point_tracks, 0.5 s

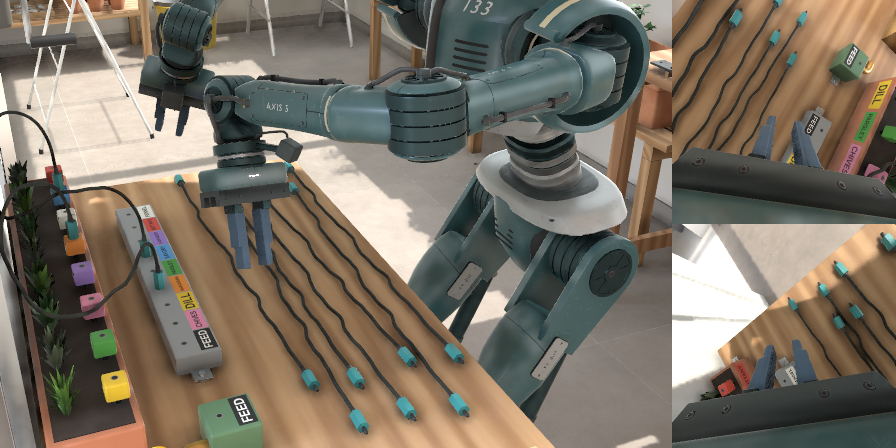R -279 -166 1472, -26 62 74, 96 23 14, 24. L -108 44 1151, 12 99 5, -76 13 -63, 24. Base. Camera 688, 0 -89 -46
0: (178.2, 70.3, 1.383)
1: (156.1, 120.8, 1.469)
2: (181.8, 127.3, 1.475)
10: (241.1, 165.9, 1.145)
11: (239.2, 259.4, 1.137)
12: (266.5, 254.3, 1.165)
base: (0.000, 0.000, 0.000)

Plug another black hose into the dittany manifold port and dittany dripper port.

0: (187.7, 109.5, 1.423)
1: (166.3, 147.5, 1.518)
2: (191.5, 147.8, 1.532)
10: (258.0, 211.1, 1.143)
11: (263.7, 304.0, 1.115)
12: (294.5, 297.5, 1.135)
